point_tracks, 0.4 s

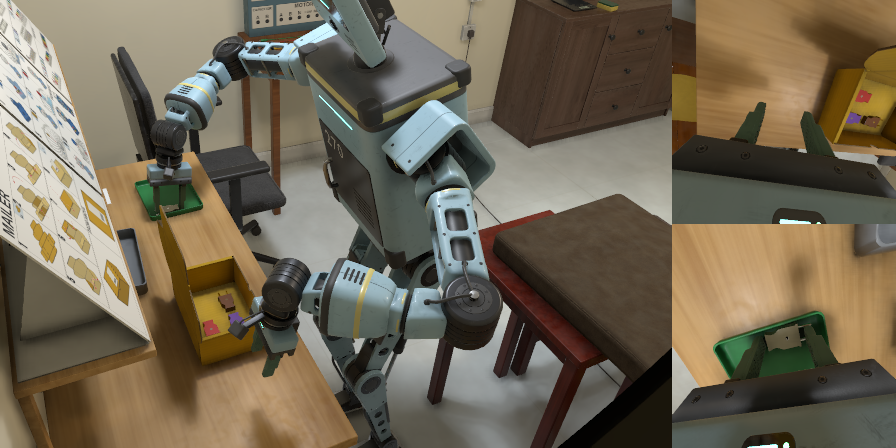R -461 -50 1744, -11 89 45, -90 11 -43, 55. L -140 257 1204, -27 74 62, -43 -67 61, 50. Base. Camera 1883, 5 -79 -61
0: (168.2, 164.9, 1.690)
1: (182.2, 203.8, 1.760)
2: (154.8, 206.4, 1.728)
10: (275.0, 316.8, 1.130)
11: (255.5, 342.9, 1.225)
12: (268.5, 372.1, 1.183)
base: (0.000, 0.000, 0.000)

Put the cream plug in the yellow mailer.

0: (168.3, 165.0, 1.690)
1: (178.4, 204.3, 1.756)
2: (158.6, 206.1, 1.733)
10: (274.9, 317.1, 1.129)
11: (255.4, 343.1, 1.225)
12: (268.4, 372.3, 1.183)
